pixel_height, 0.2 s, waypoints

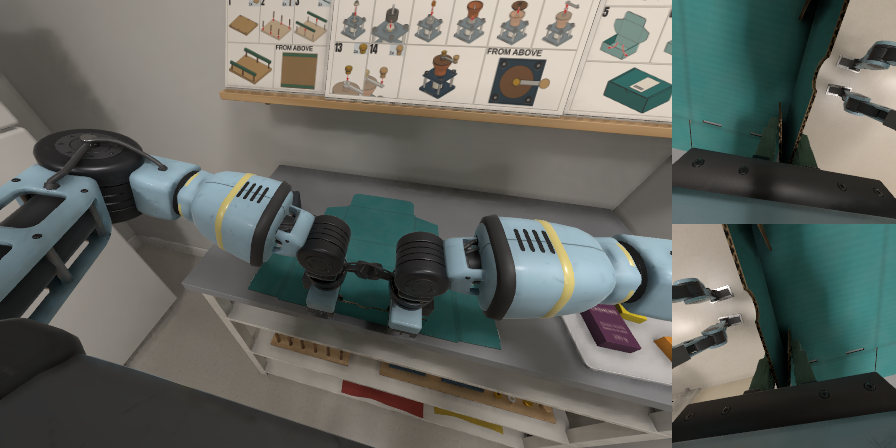R 123 479 220, 2 100 9, 24 -9 97, 21. L -13 479 255, 2 100 8, -24 8 -97, 18. Base. Head 14 44. Camera 515, 0 69 72, 100 0 0

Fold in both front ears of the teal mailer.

R395315037501500499523 L329300037500500500527 B500500500 E499500
